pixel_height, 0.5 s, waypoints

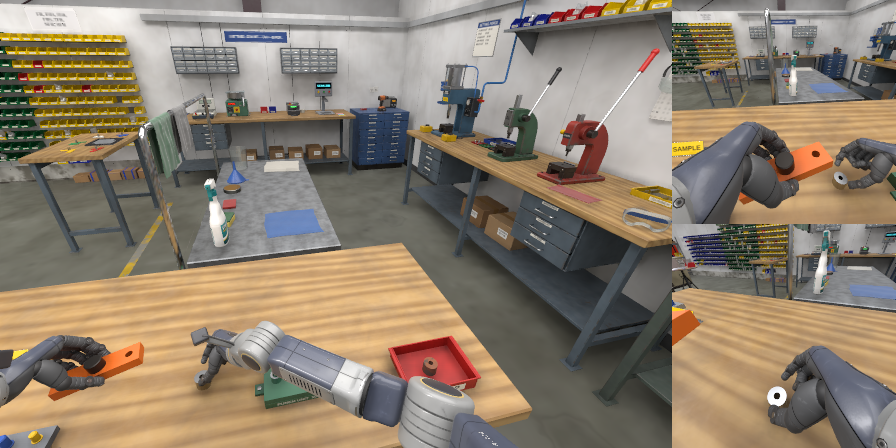R -295 606 432, -58 80 -19, -30 1 95, 25, tips 15 19 124, 15 74 125, 6 43 74, -10 40 66, -21 39 59. L -435 492 353, 50 79 36, 43 14 -89, 34, tips 15 -21 124, 21 -71 126, 5 -70 125, -12 -69 122, -28 -69 109. Base. Camera 654, 0 48 88, 100 0 0

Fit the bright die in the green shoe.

R203374029500500500499t500500500i500500500m500500501r500500500l500500500 L096366165500500500485t503461485i499521493m500510497r500505499l501502500 B500500500
